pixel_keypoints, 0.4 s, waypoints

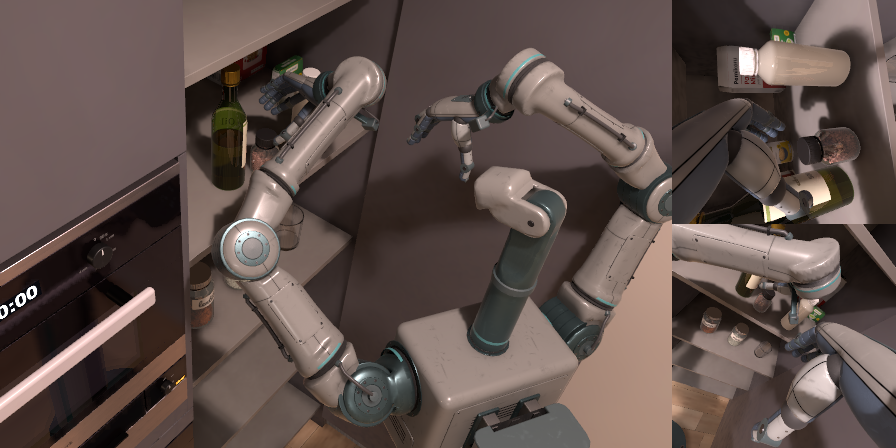R 169 -114 1172, -12 73 67, -67 -56 49, 93, tips 15 -10 122, 21 103 119, 4 105 123, -13 105 119, -28 101 98. L -111 -189 1321, -74 57 36, 17 68 -71, 84, tips 15 2 122, 21 -96 121, 4 -97 123, -13 -97 120, -28 -96 101. Camera 885, 12 -73 -67

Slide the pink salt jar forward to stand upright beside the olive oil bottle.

R617305500626423500576371500 L514259483479354487468313487t501499500i500500501m500499500r500500500l500500500
